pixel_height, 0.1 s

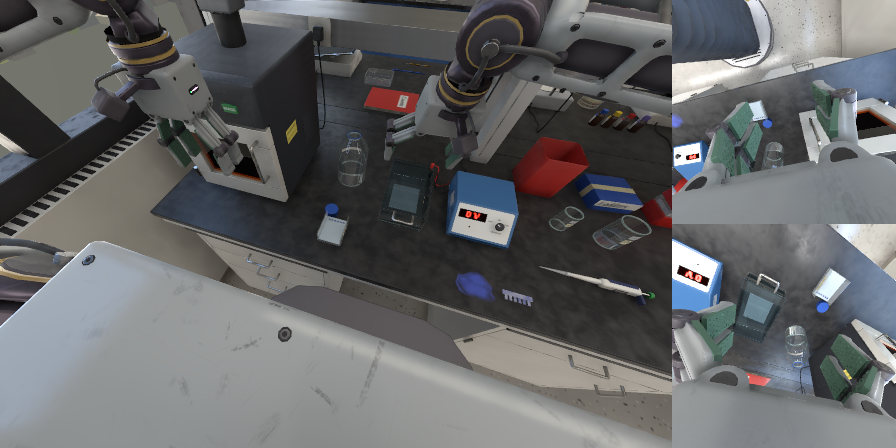R 167 300 372, -4 96 28, -99 -8 12, 112. L -225 264 321, 1 100 0, -97 1 26, 76. Camera 658, 0 83 56, 100 0 0

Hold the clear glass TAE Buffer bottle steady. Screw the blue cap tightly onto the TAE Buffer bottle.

R410153339510494501500 L215167364501498501500
